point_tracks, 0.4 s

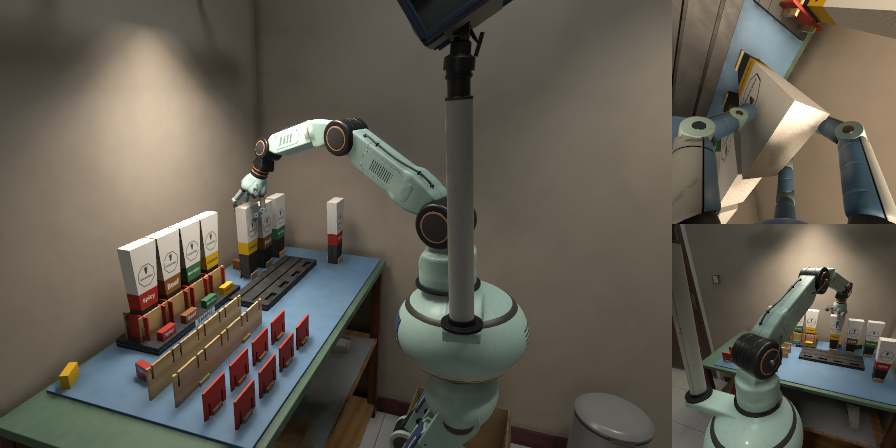R -329 -45 1612, -41 82 39, -85 -50 15, 43, tips 0 -44 147, 18 14 143, -18 14 143. Base. Camera 693, 1 -96 -29
0: (254.7, 181.8, 1.565)
1: (250.5, 214.9, 1.607)
2: (236.0, 206.2, 1.617)
3: (0.000, -0.044, 0.147)
4: (0.018, 0.014, 0.143)
5: (-0.018, 0.014, 0.143)
base: (0.000, 0.000, 0.000)

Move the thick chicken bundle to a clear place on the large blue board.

0: (256.2, 179.9, 1.561)
1: (251.9, 212.5, 1.603)
2: (241.0, 206.8, 1.611)
3: (0.000, -0.027, 0.143)
4: (0.013, 0.007, 0.141)
5: (-0.013, 0.008, 0.140)
